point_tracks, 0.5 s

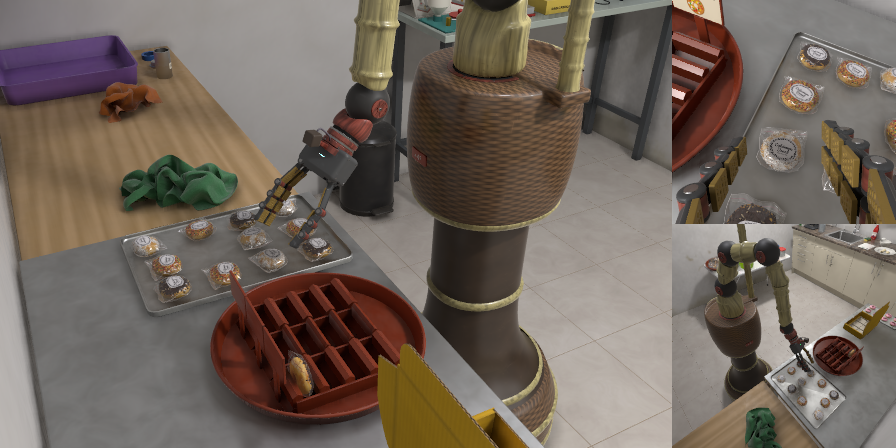R -100 5 1299, -57 82 5, -71 -52 47, 73. Base. Camera 778, -1 -85 -53
0: (317.9, 172.3, 1.293)
1: (298.5, 238.8, 1.277)
2: (264.7, 212.5, 1.321)
base: (0.000, 0.000, 0.000)

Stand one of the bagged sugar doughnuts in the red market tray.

0: (318.0, 175.0, 1.299)
1: (296.8, 240.6, 1.281)
2: (265.8, 214.8, 1.331)
